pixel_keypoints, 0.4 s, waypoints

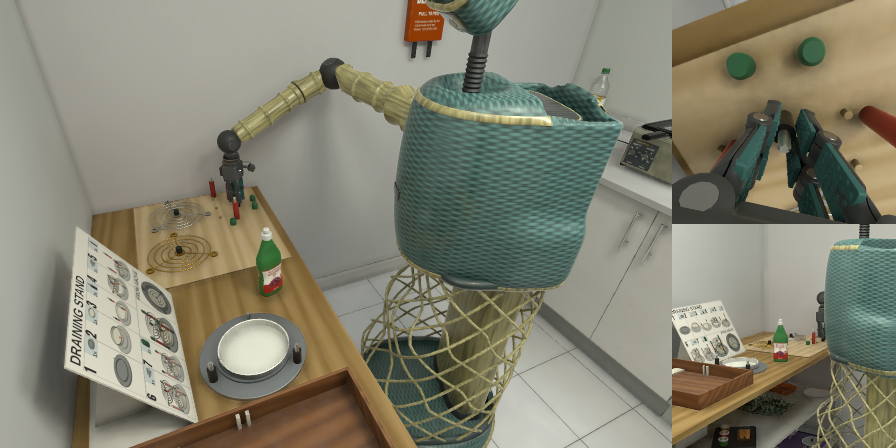R -398 -109 1609, -2 84 55, -17 54 -83, 18. Base. Camera 845, 2 -84 -55

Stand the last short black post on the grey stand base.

R397415499401455494400458503 B500500500
